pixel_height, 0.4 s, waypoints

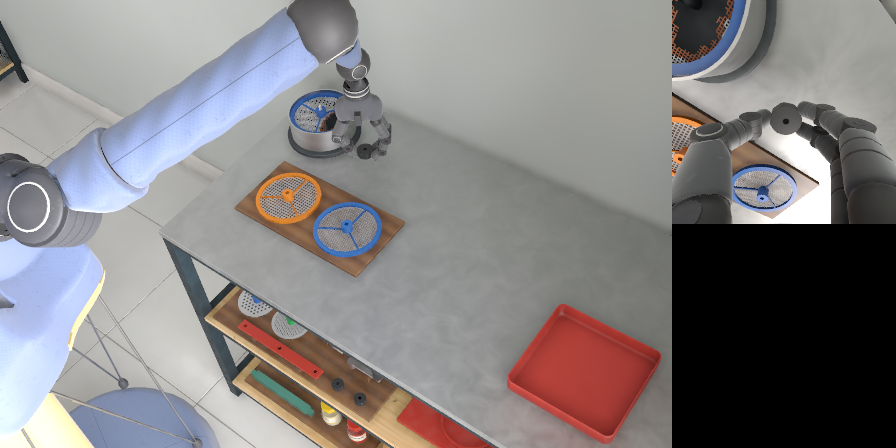R -100 1396 1441, 0 100 0, 100 0 -6, 31, tips 0 -27 176, 15 26 178, -15 26 177. Base. Camera 1458, -9 75 65, 99 12 0

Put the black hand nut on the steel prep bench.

R364159025501500500485t500517494i500489496m500486496 B500500500
